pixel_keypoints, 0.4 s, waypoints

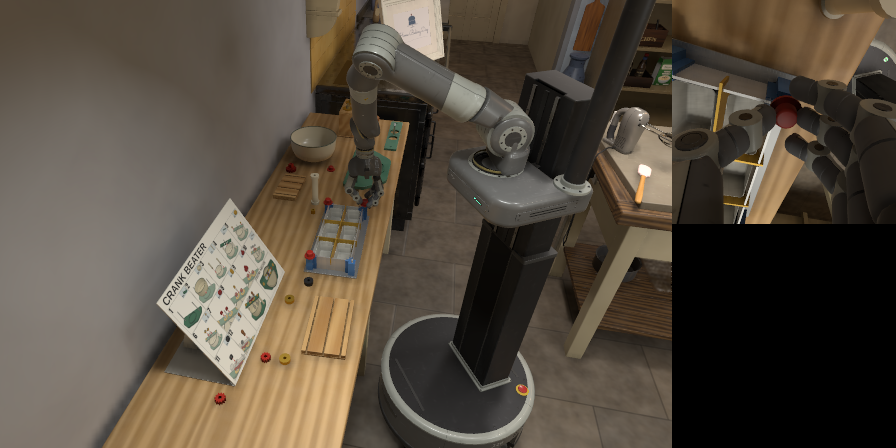R 101 -90 1663, 3 79 61, 100 -7 4, 17, tips 0 -19 176, 30 13 177, 0 21 179, -30 13 176. Base. Camera 1036, 1 -79 -61

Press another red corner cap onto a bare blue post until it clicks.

R528419505524463505530462504t500507498i500499500m500490497r500499500 B500500500
